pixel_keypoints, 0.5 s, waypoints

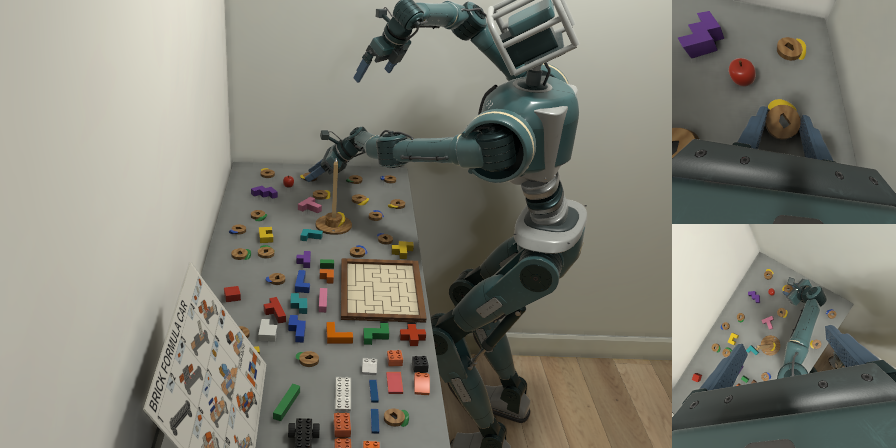R 102 -409 2105, -37 56 74, 72 -33 61, 110. L -80 -160 2505, -75 49 44, 18 -49 85, 45. Base. Camera 1135, 3 -86 -50

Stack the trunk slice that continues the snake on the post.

R556224500 L499370478474393481468403485
